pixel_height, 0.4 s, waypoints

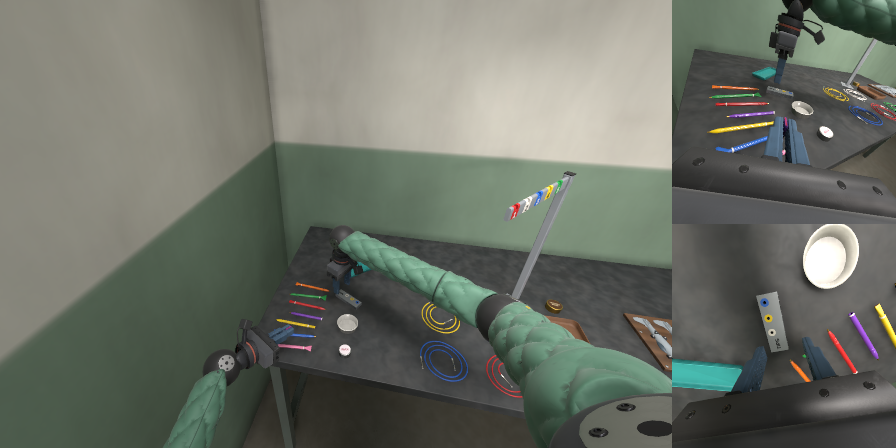R 22 778 805, 0 100 0, -65 0 -76, 51. L -142 750 589, 67 22 71, 73 -4 -68, 6. Camera 848, 0 54 84, 100 0 0

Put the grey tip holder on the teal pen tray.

R344288047500504500500 L287329098500500500494
